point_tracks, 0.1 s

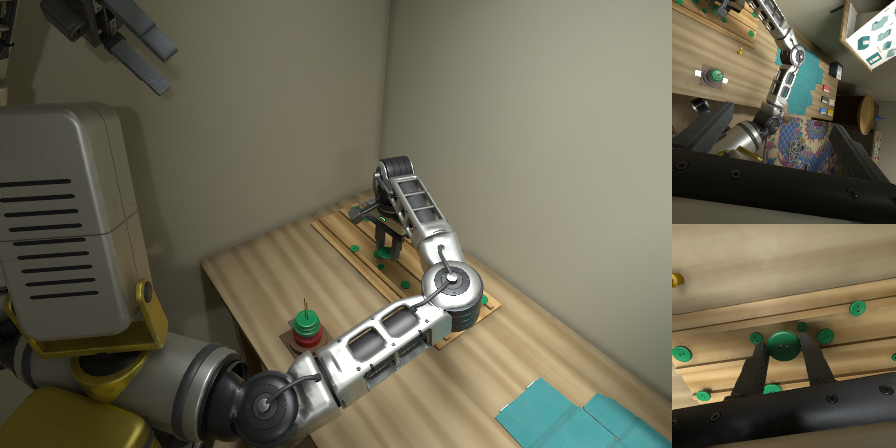R 117 59 953, 1 76 65, -63 -50 59, 37. L -203 -180 484, 68 66 30, 42 -1 -91, 110. Base. Camera 754, 0 -77 -64
0: (390.6, 207.5, 0.875)
1: (395.4, 255.8, 0.936)
2: (377.8, 242.4, 0.969)
10: (67.6, -20.9, 0.447)
11: (161.3, 44.0, 0.425)
12: (157.1, 84.2, 0.543)
base: (0.000, 0.000, 0.000)

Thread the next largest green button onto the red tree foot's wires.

0: (376.3, 210.1, 0.836)
1: (381.5, 259.5, 0.899)
2: (364.6, 247.4, 0.928)
10: (67.5, -20.9, 0.447)
11: (161.2, 44.1, 0.425)
12: (157.1, 84.2, 0.543)
